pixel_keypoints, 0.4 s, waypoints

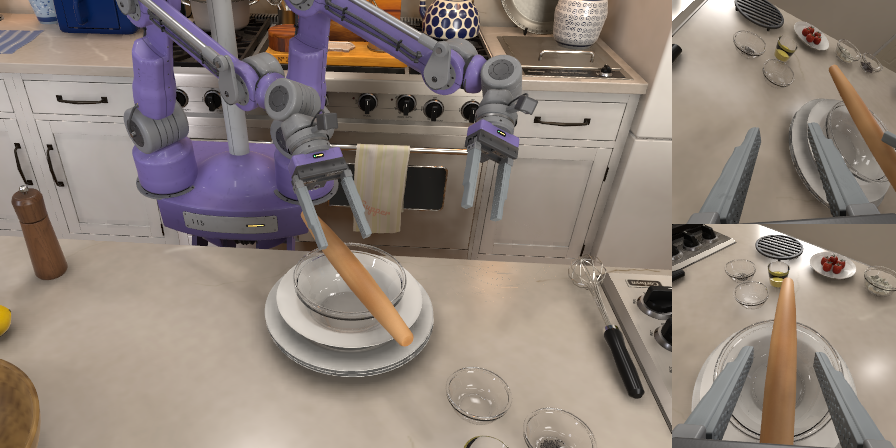R 11 17 865, 34 90 -28, -90 23 -37, 62. L 233 -28 910, -22 92 -33, -87 -34 -36, 48. Camera 661, 1 -83 -56

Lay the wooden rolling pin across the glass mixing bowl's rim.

R465341512516431514464450512 L654375500628461500661484500
